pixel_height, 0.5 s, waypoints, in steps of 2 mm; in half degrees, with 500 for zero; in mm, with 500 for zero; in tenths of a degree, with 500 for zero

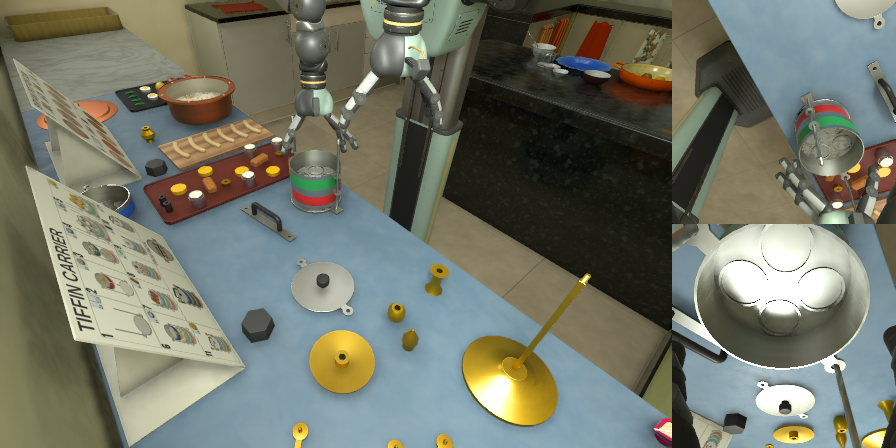R -45 440 782, 1 98 -18, 99 1 16, 126, tips 0 -78 144, 23 103 129, 0 74 146, -23 100 131. L 104 275 595, 0 100 1, -98 0 -18, 126, tips 0 86 139, 23 -84 140, 0 -84 140, -23 -84 140. Base. Camera 1456, 1 67 75, 100 -2 0

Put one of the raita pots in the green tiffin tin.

R311136523500500500484t500514501i500499500m500486501r500503498 L389119591500500500500t500500499i500499500m500500500r500500500
